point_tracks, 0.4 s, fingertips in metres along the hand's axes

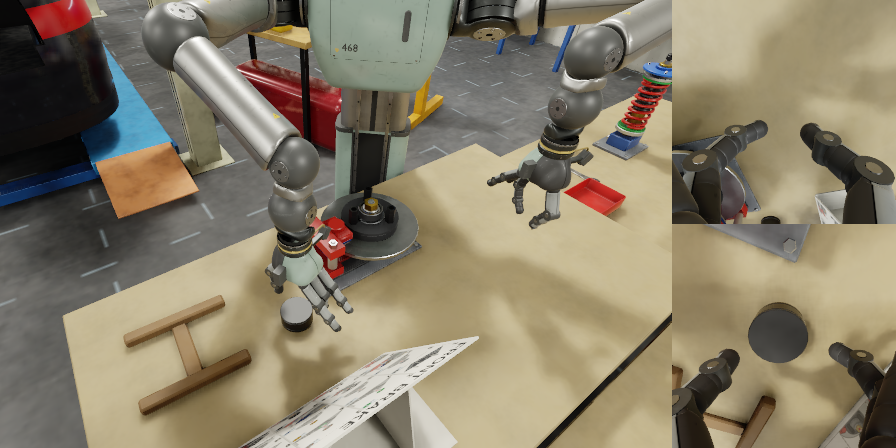R -74 146 778, -2 73 68, 86 36 -36, 79, tips 0 -49 145, 23 100 132, 0 47 146, -23 100 131. L 387 -20 795, 0 74 67, 27 65 -71, 28, tips 0 24 145, 23 -102 129, 0 -22 147, -23 -102 129. Base. Camera 707, 1 -74 -67
0: (295.0, 255.6, 0.697)
1: (277.7, 286.2, 0.796)
2: (318.8, 307.7, 0.760)
3 thumb: (0.000, -0.049, 0.145)
4 index: (0.023, 0.100, 0.132)
5 middle: (0.000, 0.047, 0.146)
6 ring: (-0.023, 0.100, 0.131)
10: (548.3, 162.9, 0.715)
11: (534.1, 220.6, 0.778)
12: (519.6, 205.6, 0.813)
13 thumb: (0.000, 0.024, 0.145)
14 index: (0.023, -0.102, 0.129)
15 middle: (0.000, -0.022, 0.147)
16 ring: (-0.023, -0.102, 0.129)
base: (0.000, 0.000, 0.000)

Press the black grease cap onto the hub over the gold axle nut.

0: (294.2, 258.5, 0.704)
1: (277.0, 288.6, 0.803)
2: (318.0, 310.1, 0.767)
4 index: (0.023, 0.103, 0.129)
5 middle: (0.000, 0.048, 0.146)
6 ring: (-0.023, 0.103, 0.128)
10: (548.2, 162.8, 0.715)
11: (534.1, 220.6, 0.778)
12: (519.5, 205.6, 0.812)
13 thumb: (0.000, 0.023, 0.145)
15 middle: (0.000, -0.021, 0.147)
16 ring: (-0.023, -0.103, 0.129)
